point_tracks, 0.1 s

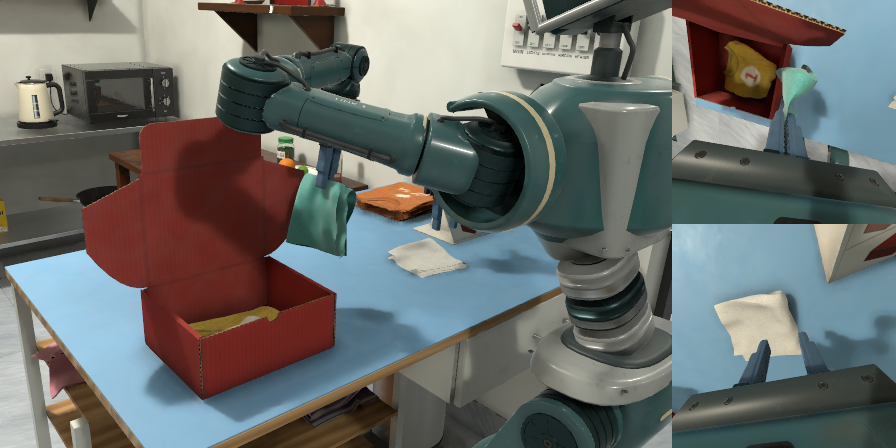R 257 -1 1463, -6 95 32, 86 -11 49, 40. L -20 -75 1101, -19 96 23, 76 -1 66, 3. Base. Camera 570, 3 -94 -33
0: (450.1, 173.4, 1.425)
1: (433.9, 224.1, 1.449)
2: (453.7, 221.4, 1.478)
10: (336.2, 113.2, 1.074)
11: (328.6, 180.8, 1.108)
12: (318.4, 180.2, 1.093)
base: (0.000, 0.000, 0.000)

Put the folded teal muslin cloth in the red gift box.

0: (450.1, 173.4, 1.425)
1: (433.8, 224.1, 1.448)
2: (453.7, 221.4, 1.478)
10: (323.9, 114.8, 1.057)
11: (314.9, 183.3, 1.090)
12: (306.0, 182.7, 1.077)
